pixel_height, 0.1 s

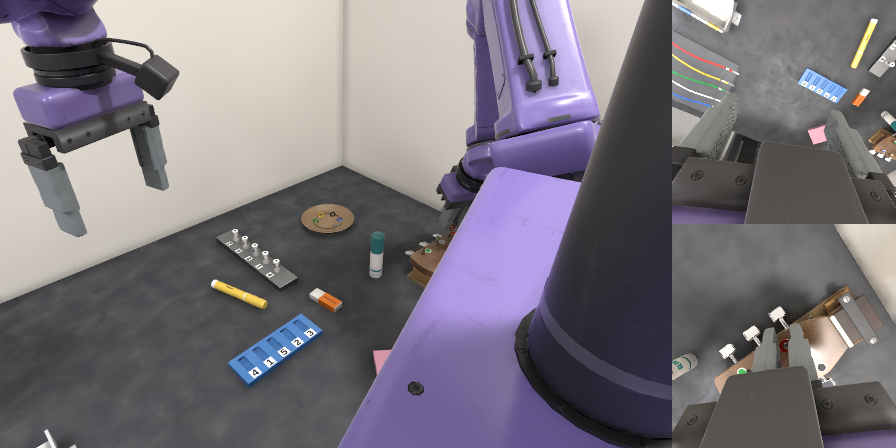R 231 474 738, -10 93 36, 96 0 28, 14. L -231 227 396, 0 100 0, 48 0 88, 94. Base. Camera 560, 0 55 84, 100 0 0

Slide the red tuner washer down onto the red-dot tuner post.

R450220082500500500498 L116197333 B500500500
